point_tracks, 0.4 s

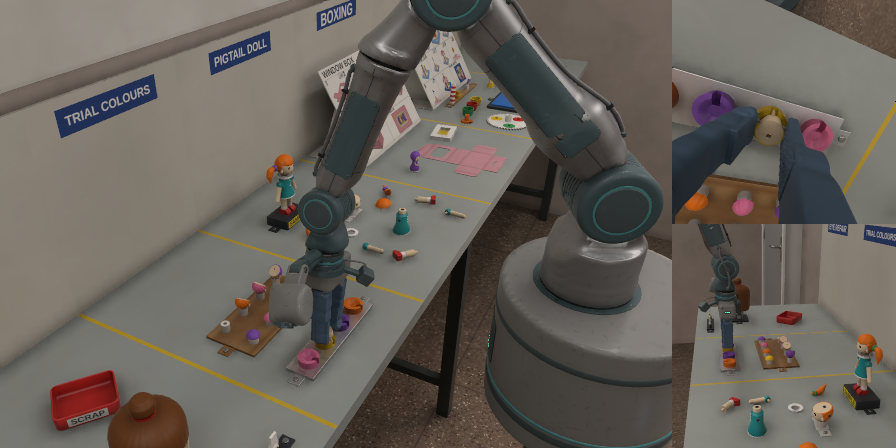R -26 197 1079, -5 91 41, -45 35 -82, 28. Base. Camera 760, -1 -86 -51
0: (323.1, 274.7, 1.030)
1: (326.7, 327.1, 1.099)
2: (314.1, 340.5, 1.060)
base: (0.000, 0.000, 0.000)

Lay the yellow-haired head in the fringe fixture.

0: (323.0, 275.9, 1.031)
1: (328.6, 326.1, 1.106)
2: (311.9, 343.7, 1.055)
